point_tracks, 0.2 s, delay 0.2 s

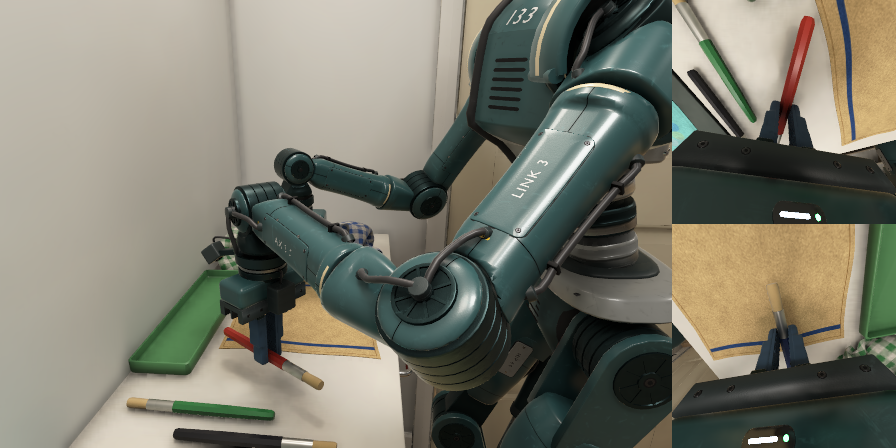R -74 91 900, 2 95 32, -99 -2 10, 14. L -96 177 635, 0 95 31, 66 -24 72, 14. Base. Camera 1208, 0 -95 -32
0: (295.1, 211.1, 0.862)
1: (306.2, 268.8, 0.898)
2: (289.4, 268.3, 0.902)
10: (262.3, 270.9, 0.597)
11: (275.8, 344.1, 0.647)
12: (257.3, 354.6, 0.622)
base: (0.000, 0.000, 0.000)

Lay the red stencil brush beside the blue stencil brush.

0: (288.7, 217.7, 0.823)
1: (299.0, 277.7, 0.860)
2: (283.7, 277.1, 0.863)
10: (259.3, 272.1, 0.587)
11: (273.4, 348.2, 0.632)
12: (253.9, 355.2, 0.616)
